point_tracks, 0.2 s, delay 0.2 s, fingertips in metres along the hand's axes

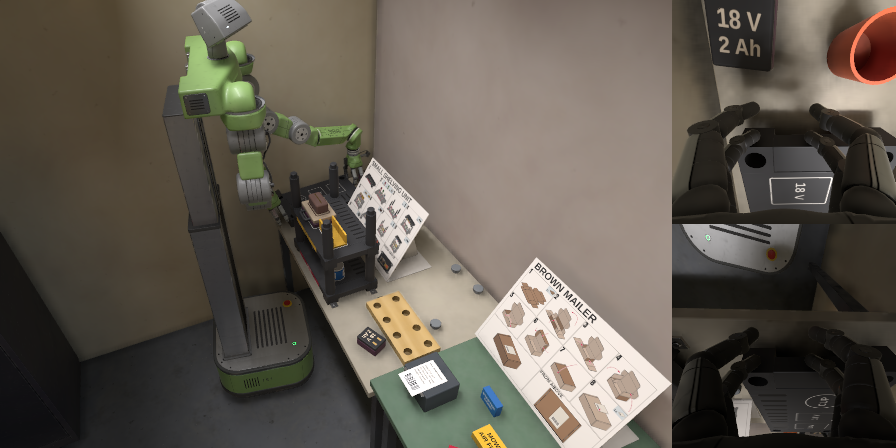R -252 -32 2092, 30 67 68, -44 -54 72, 54, tips 19 -35 146, 18 35 146, -18 33 146, -18 -37 146. L 89 -219 2289, 4 78 62, 43 55 -72, 55, tips 18 36 147, 18 -35 147, -18 -37 146, -18 34 147. Base. Camera 2022, -3 -78 -62
0: (268.9, 197.2, 2.010)
1: (282.2, 220.4, 2.065)
2: (276.5, 211.7, 2.118)
3 thumb: (0.019, -0.035, 0.146)
4 index: (0.018, 0.035, 0.146)
5 middle: (-0.018, 0.033, 0.146)
6 ring: (-0.018, -0.037, 0.146)
10: (352.4, 157.8, 2.214)
11: (356.4, 182.5, 2.262)
12: (349.5, 175.2, 2.316)
13 thumb: (0.018, 0.036, 0.147)
14 index: (0.018, -0.035, 0.147)
15 middle: (-0.018, -0.037, 0.146)
16 ring: (-0.018, 0.034, 0.147)
base: (0.000, 0.000, 0.000)

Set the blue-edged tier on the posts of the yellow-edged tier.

0: (269.3, 194.2, 2.006)
1: (282.9, 217.3, 2.061)
2: (277.4, 208.6, 2.115)
5 middle: (-0.018, 0.037, 0.147)
6 ring: (-0.018, -0.034, 0.146)
10: (351.1, 157.5, 2.207)
11: (354.7, 182.5, 2.254)
12: (347.9, 175.1, 2.309)
14 index: (0.018, -0.036, 0.147)
15 middle: (-0.018, -0.034, 0.147)
16 ring: (-0.018, 0.038, 0.147)
